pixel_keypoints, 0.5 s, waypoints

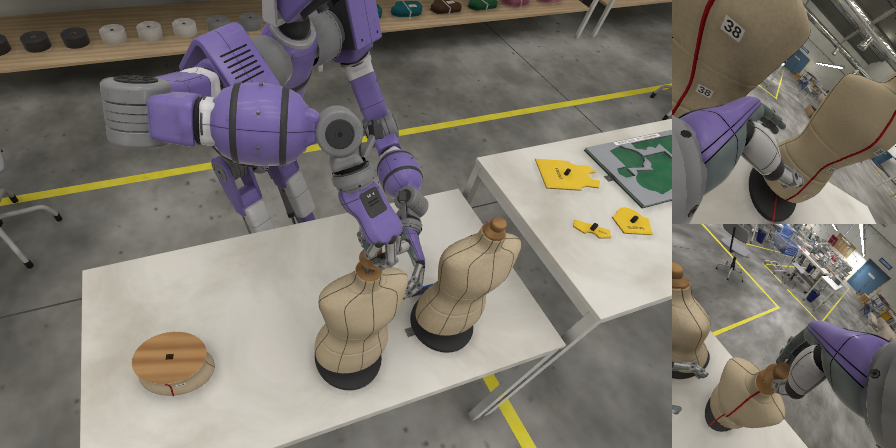R 65 45 744, -8 62 78, 63 64 -45, 23, tips 15 26 124, 24 64 125, 6 65 125, -10 43 56. L 126 130 1024, -71 66 -22, -68 -60 42, 77, tips 15 -1 125, 21 -93 126, 4 -93 126, -12 -93 122. Base. Camera 1788, 7 -63 -78

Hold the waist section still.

R548469499531529495542546504t501514497i499492498m500495498r500501500 L583559460530587461562635454t500500500i500500500m500500500r500500500 B500500500
